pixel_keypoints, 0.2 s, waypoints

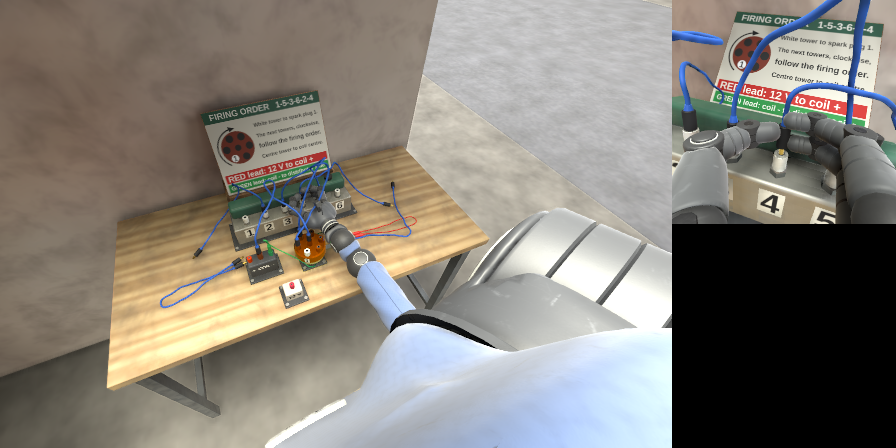R -128 -110 1072, -57 -63 53, 82 -49 29, 5, tips 0 -15 159, 15 9 159, -15 15 160. Base. Head -38 50. Camera 899, 0 -64 -77

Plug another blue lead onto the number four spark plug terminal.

R481483502462454504464451501t500513492i500490495m500488494 B500500500
